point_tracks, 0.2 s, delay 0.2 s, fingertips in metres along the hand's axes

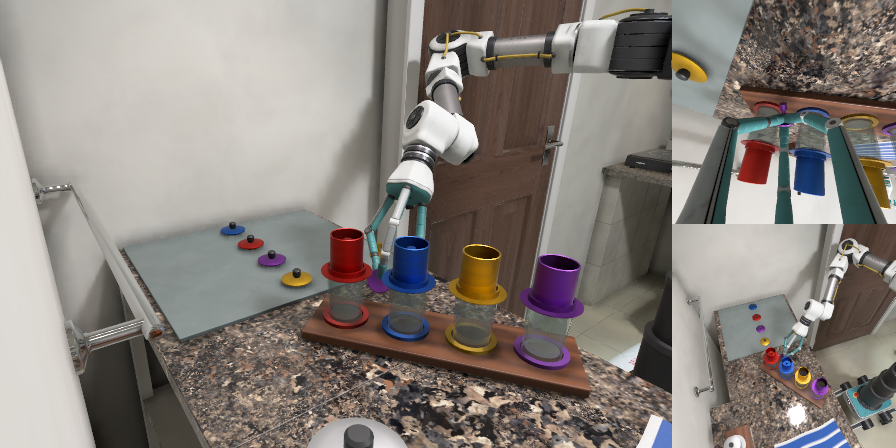R 76 81 722, -33 90 -30, 74 5 -67, 0, tips 0 -5 199, 5 2 199, -7 4 199. Base. Camera 1310, 1 -94 -35
0: (401.9, 207.9, 0.758)
1: (376.2, 271.6, 0.729)
2: (386.0, 273.1, 0.715)
3 thumb: (0.000, -0.005, 0.199)
4 index: (0.005, 0.002, 0.199)
5 middle: (-0.007, 0.004, 0.199)
base: (0.000, 0.000, 0.000)

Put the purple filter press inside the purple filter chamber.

0: (391.0, 186.2, 0.783)
1: (369.0, 249.7, 0.772)
2: (378.4, 251.4, 0.758)
3 thumb: (0.000, 0.003, 0.195)
4 index: (-0.007, -0.004, 0.193)
5 middle: (0.007, -0.004, 0.193)
